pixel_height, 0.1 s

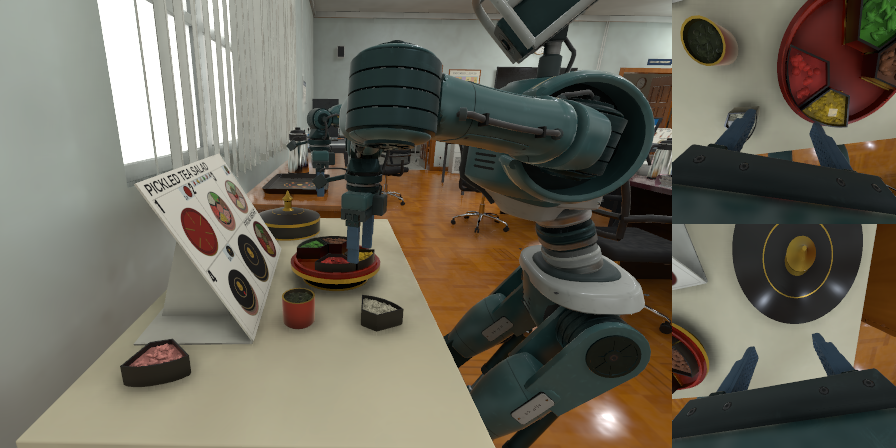R -47 216 1061, 1 100 -1, -10 1 100, 76. L 52 251 653, 0 100 0, 38 0 93, 76. Base. Camera 359, 0 29 96, 100 -1 0

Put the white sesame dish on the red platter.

R319189143 L371265096500516499500 B500500500
